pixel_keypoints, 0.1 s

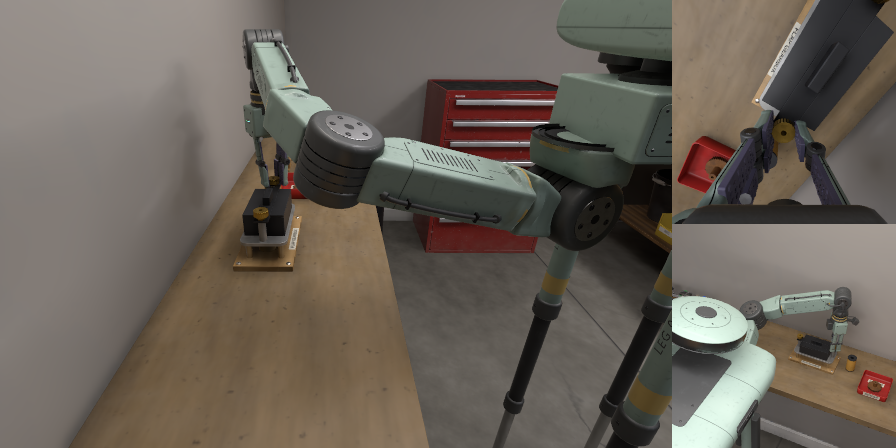R -134 -101 823, -1 89 46, -85 24 -47, 24. Base. Camera 406, 1 -89 -46

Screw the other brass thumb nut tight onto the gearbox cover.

R432342500445422512428433488 B500500500
